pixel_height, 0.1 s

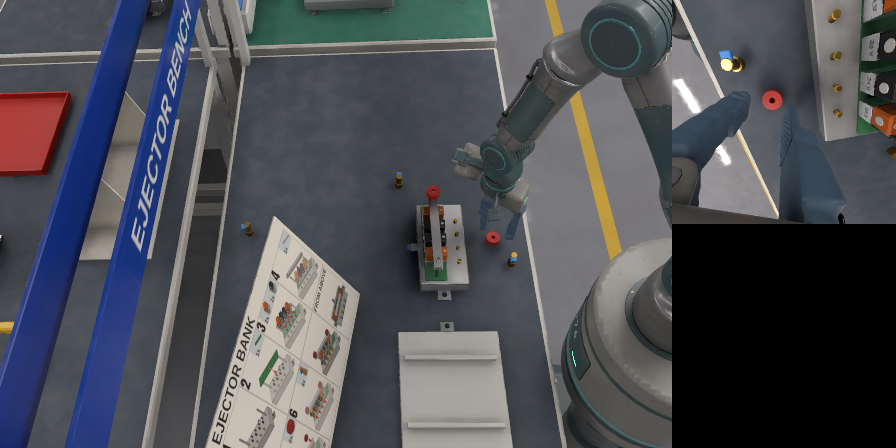R 259 1174 777, 0 100 0, -86 0 51, 42. Base. Camera 1227, -5 83 56, 100 6 0

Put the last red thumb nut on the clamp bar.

R487225047500501500500 B500500500
